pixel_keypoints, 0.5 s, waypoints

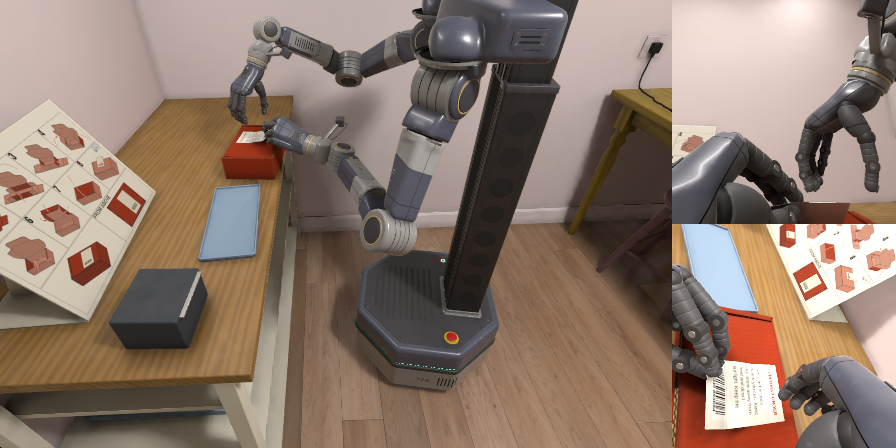R -247 -329 1105, 5 75 66, -64 53 -55, 63, tips 15 8 124, 21 86 126, 4 85 126, -13 86 121, -27 89 109. L -190 -268 1056, -68 -13 72, 61 45 65, 0, tips 15 -41 124, 24 -51 126, 6 -52 125, -10 -43 56, -22 -42 51. Base. Camera 1310, -2 -78 -63

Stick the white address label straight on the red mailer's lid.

R408296503426347502408362506t500500500i500500500m500500500r500500500l500501500 L458357500437365502430356497t501486495i498508497m499506497r500500500l501500501 B500500500
